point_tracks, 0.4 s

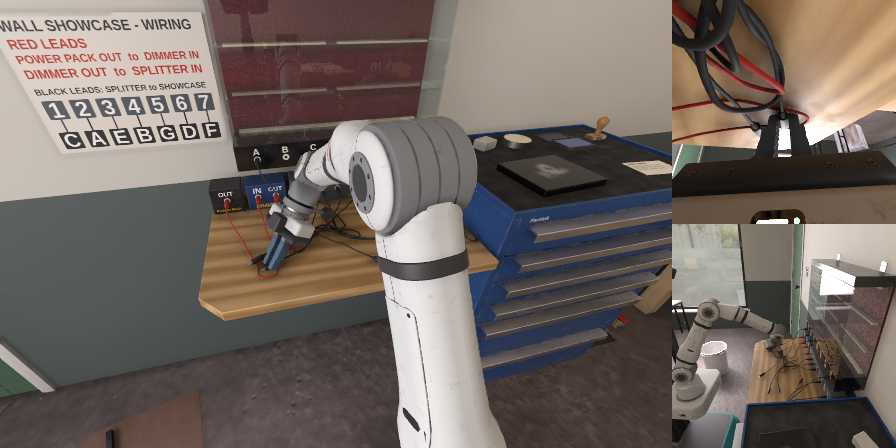R -145 85 670, -44 88 18, 64 45 -62, 12. Base. Camera 480, 0 -81 -59
0: (293.1, 213.7, 0.648)
1: (267.4, 257.0, 0.680)
2: (274.6, 264.5, 0.661)
base: (0.000, 0.000, 0.000)

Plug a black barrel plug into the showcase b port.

0: (292.2, 205.2, 0.635)
1: (267.1, 250.6, 0.664)
2: (271.4, 255.4, 0.652)
